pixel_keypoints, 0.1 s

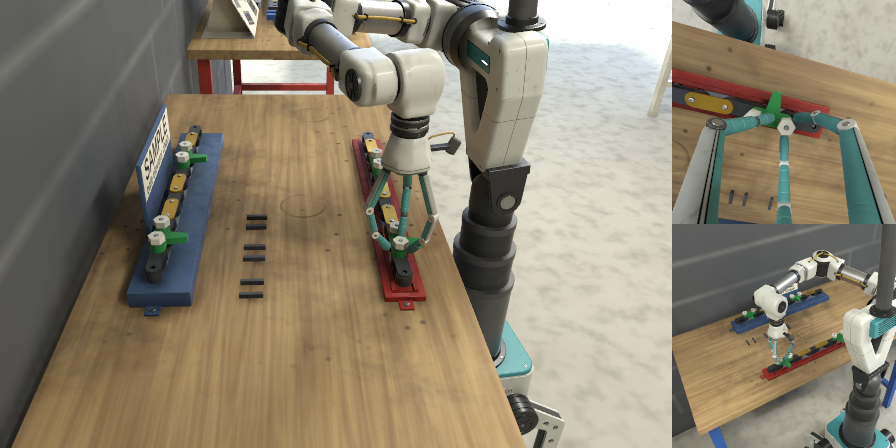R 110 30 1089, -2 85 52, -21 51 -84, 33, tips 0 -23 200, 20 11 200, -20 12 200. Base. Camera 666, 3 -85 -53

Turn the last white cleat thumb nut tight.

R567432500564514496560535504t500506500i495497500m504497500 B500500500
